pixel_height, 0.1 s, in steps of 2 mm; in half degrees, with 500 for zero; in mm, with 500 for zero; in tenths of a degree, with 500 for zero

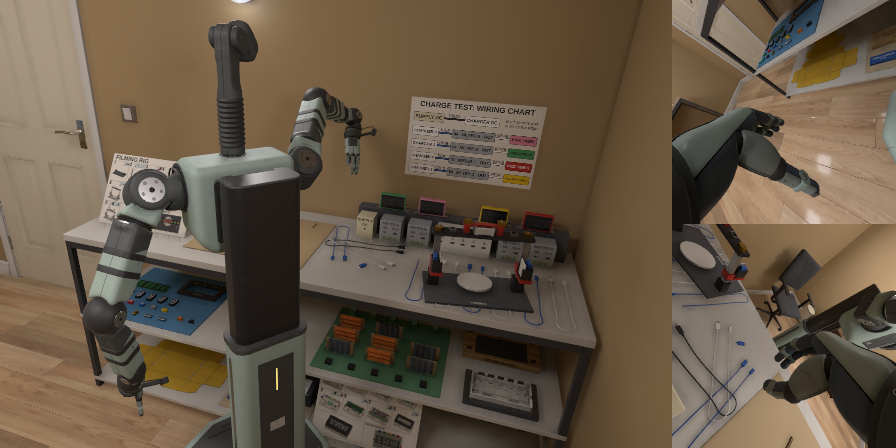R 87 528 1716, 0 100 1, -2 1 -100, 27, tips 13 19 104, 20 59 105, 5 59 106, -8 34 56. L -567 1092 1102, 1 100 2, 56 1 -83, 81, tips 13 10 103, 18 -89 104, 3 -90 105, -11 -90 102. Base. Camera 1620, 1 40 92, 100 -3 0

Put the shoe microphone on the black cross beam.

R350170543500481500501t500500500i500500500m500500499r500500500 L136401264500500500500t500500500 B500500500
